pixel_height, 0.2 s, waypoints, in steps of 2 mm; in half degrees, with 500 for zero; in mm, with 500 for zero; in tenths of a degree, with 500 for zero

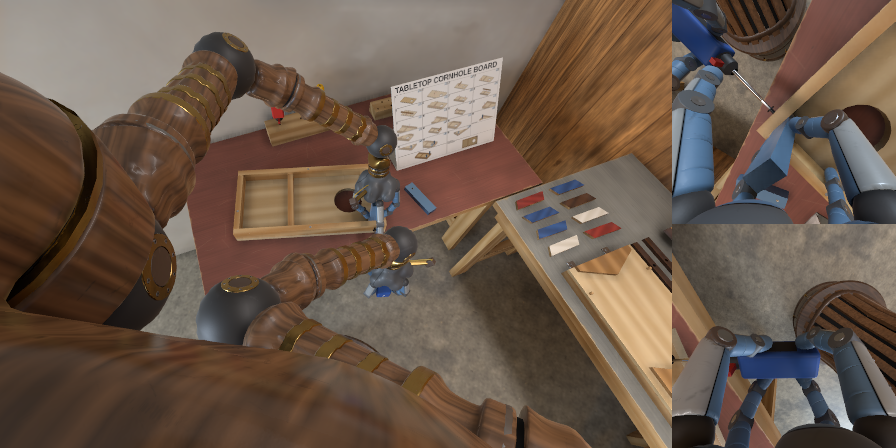R 142 952 285, 0 100 1, -67 0 -74, 54, tips 0 -36 177, 37 -1 177, -2 37 177, -37 3 177. L 128 924 498, 4 97 -23, -100 2 -6, 27, tips 0 23 176, 116 0 177, 2 -24 176, -116 0 177. Base. Camera 995, 0 89 45, 100 0 0

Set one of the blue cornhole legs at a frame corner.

R381276022501499500485t497523489i467520480m521467481r534478479 L373217029499500500485t500475486i500500499m499537477r500500500 B500500500
